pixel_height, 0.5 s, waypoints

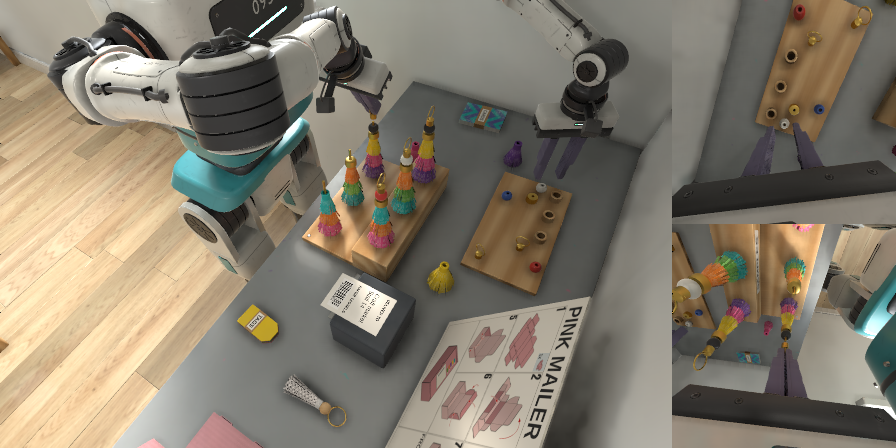R 27 561 700, 27 87 42, -84 0 54, 1. L 395 700 620, 0 100 0, -100 0 5, 33. Base. Camera 773, -7 81 59, 100 8 0

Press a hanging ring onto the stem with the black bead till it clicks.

R372110201500500500499 L548171072 B500500500
